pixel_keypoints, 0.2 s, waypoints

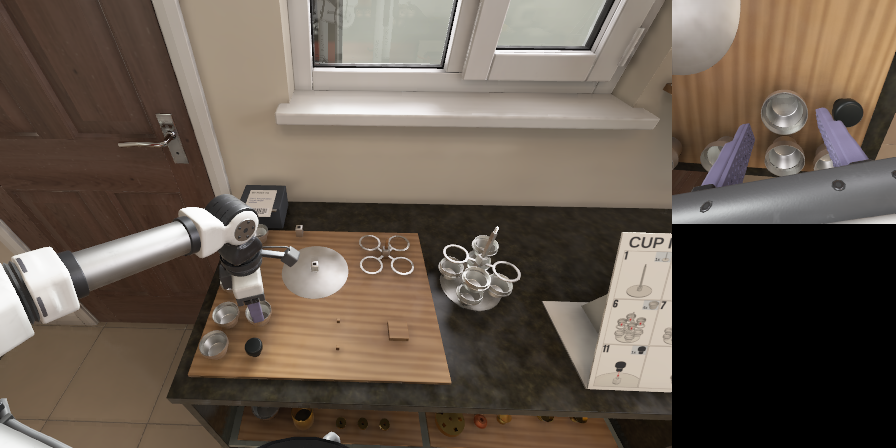R -163 156 649, 0 73 69, 29 66 -70, 64. Base. Head -15 43. Camera 635, 0 -73 -68

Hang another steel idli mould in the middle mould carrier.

R409560506417591505422642506 B500500500
